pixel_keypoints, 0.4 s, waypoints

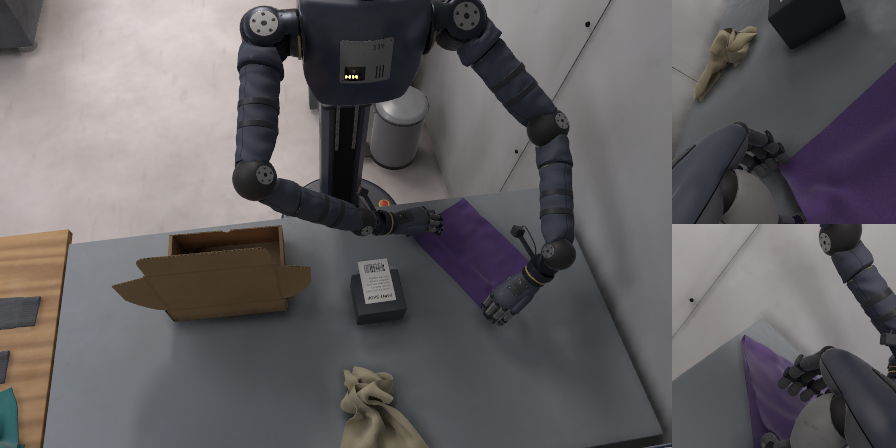R 243 10 1344, 47 38 80, 85 -43 -30, 50, tips 15 16 123, 21 80 125, 4 81 125, -12 81 122, -28 83 109. L 417 204 1246, 6 49 87, 84 -49 22, 53, tips 15 -13 124, 21 -81 125, 4 -80 125, -12 -80 122, -28 -83 109. Base. Camera 1196, 3 -49 -87

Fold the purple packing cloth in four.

R569480502571516504598496500t500483501i500500500m500500500r500500500l500500500 L670591499669607499650628500t500501500i500500500m500501500r500500500l500500500 B500500500
